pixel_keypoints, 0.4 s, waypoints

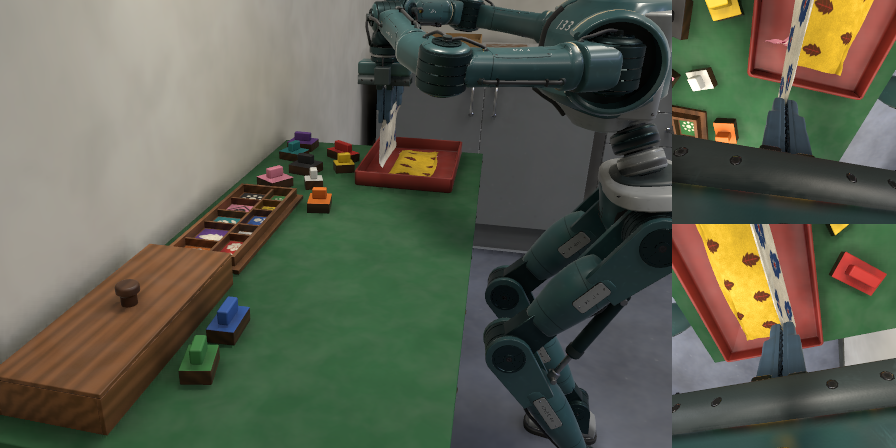R 148 -303 1538, 0 92 39, -97 -10 23, 2. L 105 -233 1376, 0 92 40, 97 10 -23, 2. Base. Camera 490, 0 -92 -40

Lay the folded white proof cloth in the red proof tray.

R553244535554317534549316533 L539261538542342537535341536 B500500500
